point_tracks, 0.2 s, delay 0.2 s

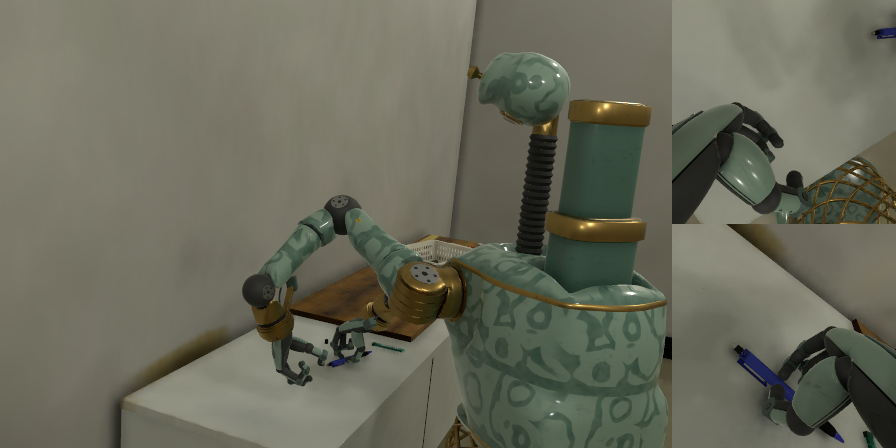R 19 299 1520, -18 97 14, -72 -22 66, 2, tips 15 28 91, 16 47 92, 5 38 53. L -31 268 1255, 85 51 15, 52 -74 -41, 18, tips 14 -18 91, 14 -61 92, 6 -36 62. Camera 588, 8 -98 -19
0: (353.7, 307.5, 1.503)
1: (347.2, 362.1, 1.513)
2: (339.9, 358.5, 1.527)
3: (0.015, 0.028, 0.091)
4: (0.016, 0.047, 0.092)
5: (0.005, 0.038, 0.053)
10: (260.3, 339.9, 1.236)
11: (323.4, 365.2, 1.247)
12: (312.5, 379.1, 1.262)
13: (0.014, -0.018, 0.091)
14: (0.014, -0.061, 0.092)
15: (0.006, -0.036, 0.062)

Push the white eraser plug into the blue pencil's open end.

0: (353.6, 307.5, 1.503)
1: (349.0, 363.0, 1.509)
2: (338.1, 357.7, 1.530)
3: (0.015, 0.022, 0.091)
4: (0.015, 0.057, 0.091)
5: (0.005, 0.037, 0.057)
10: (260.3, 339.9, 1.236)
11: (323.5, 365.1, 1.247)
12: (312.4, 379.2, 1.263)
